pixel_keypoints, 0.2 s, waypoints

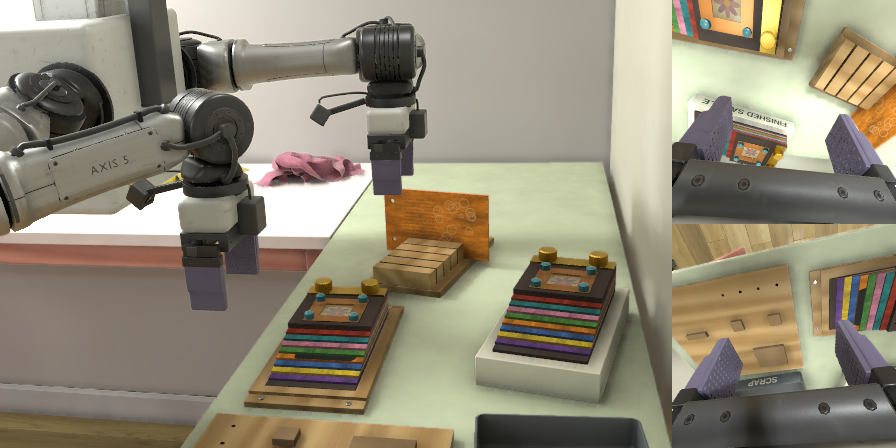R -121 62 936, 6 95 30, 23 -31 92, 94. L 83 -68 1208, 6 95 30, 23 -31 92, 94. Base. Camera 524, -6 -95 -30

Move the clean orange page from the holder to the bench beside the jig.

R380424500372612500408555500 L554302500 B500500500
